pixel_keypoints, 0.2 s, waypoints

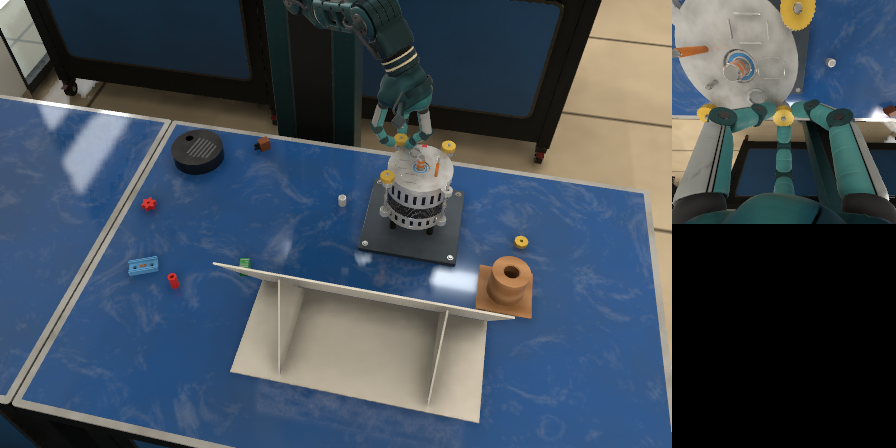R 121 -163 1163, 1 62 78, -75 -51 41, 21, tips 0 -20 151, 16 9 152, -16 9 151. Base. Camera 981, -1 -63 -78

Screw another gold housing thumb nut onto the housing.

R568293500574377499553362500t500498500i501500500m499500500 B500500500
